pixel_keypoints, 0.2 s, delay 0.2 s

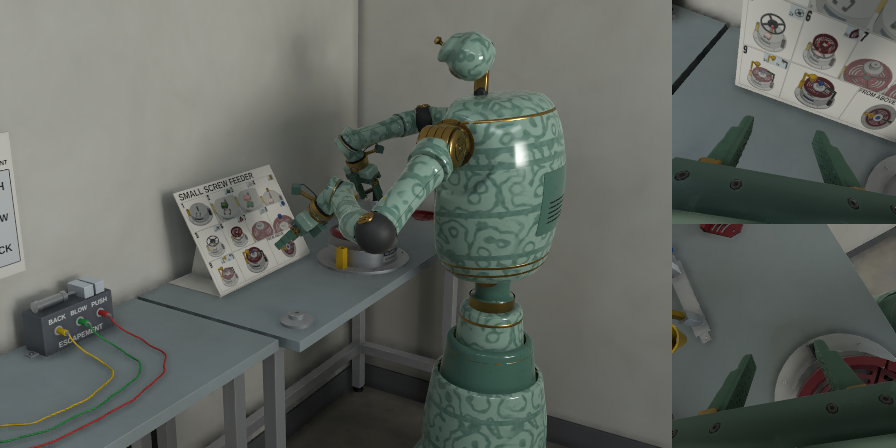R 112 -86 2435, 34 78 53, 67 20 -71, 70. L -130 43 2052, -66 57 49, 41 -27 87, 70. Base. Camera 784, 0 -96 -29

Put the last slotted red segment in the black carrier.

R529409505524453504549458512 L479484500 B500500500
